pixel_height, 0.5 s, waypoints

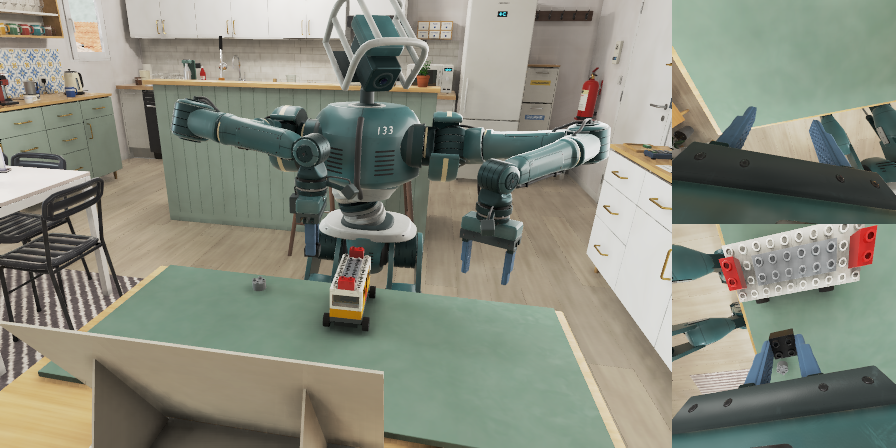R -47 400 891, 0 100 0, -12 0 -99, 30. L 319 439 850, 1 100 1, -79 0 61, 75. Base. Camera 546, 0 36 93, 100 -1 0

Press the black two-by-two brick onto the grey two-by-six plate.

R348246164500507499489 L484271108500500500500 B500500500
